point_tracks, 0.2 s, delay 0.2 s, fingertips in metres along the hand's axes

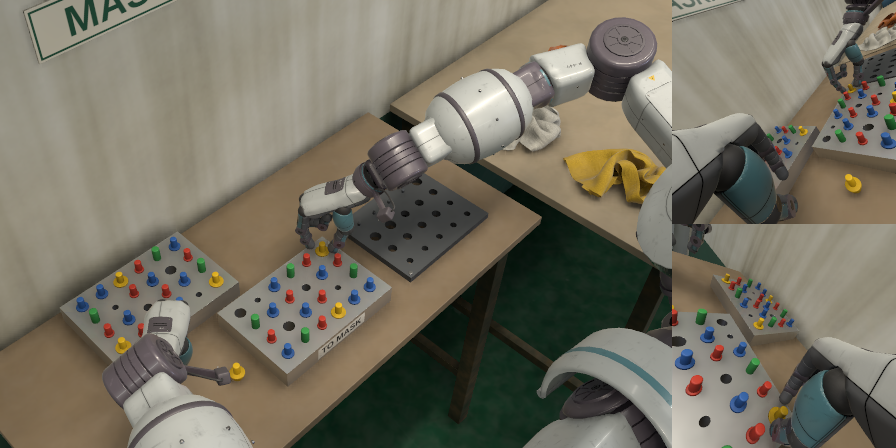R -28 36 1553, -8 69 72, -98 -19 8, 11, tips 21 36 153, 23 80 156, 9 55 88. L -253 208 1302, -5 51 86, 12 86 -50, 11, tips 21 -36 153, 23 -80 155, 9 -54 93. Base. Camera 2031, 1 -69 -72
0: (324.8, 197.2, 1.466)
1: (328.5, 243.1, 1.552)
2: (312.7, 240.0, 1.554)
3 thumb: (0.021, 0.036, 0.153)
4 index: (0.023, 0.080, 0.156)
5 middle: (0.009, 0.055, 0.088)
10: (169.0, 321.9, 1.199)
11: (178.9, 360.6, 1.295)
12: (178.4, 342.9, 1.310)
13 thumb: (0.021, -0.036, 0.153)
14 index: (0.023, -0.080, 0.155)
15 middle: (0.009, -0.054, 0.093)
base: (0.000, 0.000, 0.000)

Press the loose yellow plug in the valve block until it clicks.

0: (320.5, 187.1, 1.451)
1: (320.4, 233.2, 1.538)
2: (304.8, 229.3, 1.539)
5 middle: (0.009, 0.055, 0.091)
10: (169.0, 321.9, 1.199)
11: (178.9, 360.7, 1.295)
12: (178.4, 342.9, 1.310)
14 index: (0.023, -0.080, 0.154)
15 middle: (0.008, -0.054, 0.093)
